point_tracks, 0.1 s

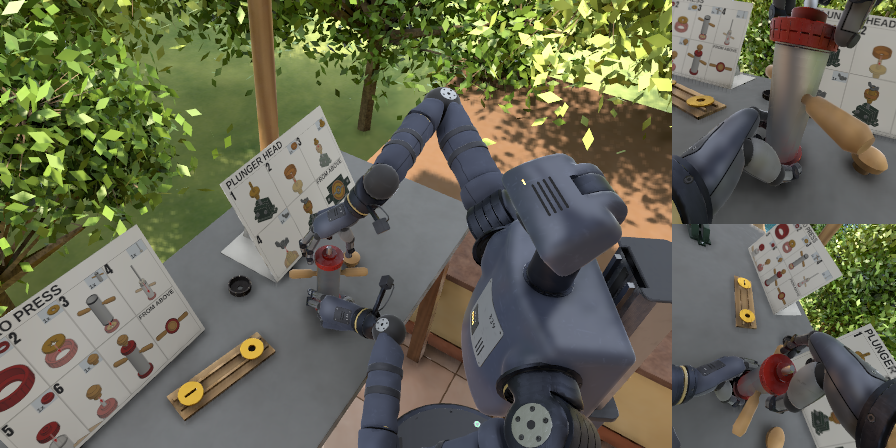R -15 71 1149, -3 71 70, -99 8 -13, 73, tips 14 3 125, 24 90 126, 6 91 126, -10 40 65, -21 39 60. L -14 183 1266, -15 -8 98, 97 17 17, 64, tips 18 -15 124, 21 -98 125, 1 -89 130, -10 -40 65, -22 -39 59. Base. Camera 1858, 3 -71 -70
0: (329.7, 216.1, 1.064)
1: (348.4, 252.3, 1.155)
2: (307.9, 256.0, 1.143)
3: (0.014, 0.003, 0.125)
4: (0.024, 0.090, 0.126)
5: (0.006, 0.091, 0.126)
6: (-0.010, 0.040, 0.065)
7: (-0.021, 0.039, 0.060)
10: (336.8, 308.1, 1.148)
11: (345.6, 298.8, 1.273)
12: (312.7, 293.8, 1.259)
13: (0.018, -0.015, 0.124)
14: (0.021, -0.098, 0.125)
15: (0.001, -0.089, 0.130)
16: (-0.010, -0.040, 0.065)
17: (-0.022, -0.039, 0.059)
base: (0.000, 0.000, 0.000)

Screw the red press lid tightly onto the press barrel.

0: (329.2, 216.0, 1.065)
1: (347.3, 251.0, 1.158)
2: (307.6, 257.7, 1.139)
4: (0.024, 0.091, 0.126)
10: (336.3, 308.6, 1.149)
11: (342.6, 298.6, 1.273)
12: (315.4, 294.6, 1.262)
13: (0.018, -0.028, 0.123)
14: (0.022, -0.098, 0.125)
15: (0.001, -0.075, 0.129)
16: (-0.010, -0.040, 0.067)
17: (-0.021, -0.039, 0.059)
